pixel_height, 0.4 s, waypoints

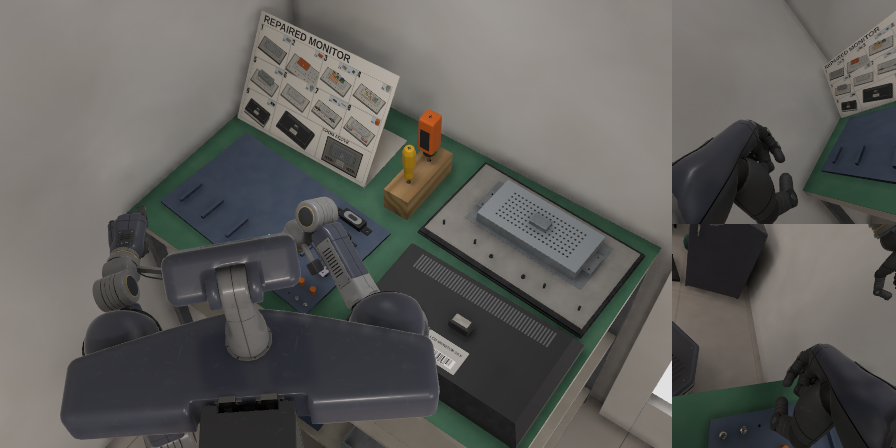R -210 1575 981, 0 100 0, -97 0 -23, 6, tips 18 32 107, 18 62 108, 6 44 74, -10 40 66, -21 39 60. L -473 1433 1036, -3 82 57, 5 57 -82, 6, tips 17 -32 107, 18 -62 108, 6 -43 74, -10 -40 66, -21 -39 59. Base. Camera 1643, -4 81 59, 100 5 0

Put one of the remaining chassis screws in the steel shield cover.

R273285068500500500499t500500500i500500500m500500500r500499499l500499499 L145231210500500500500 B481485439
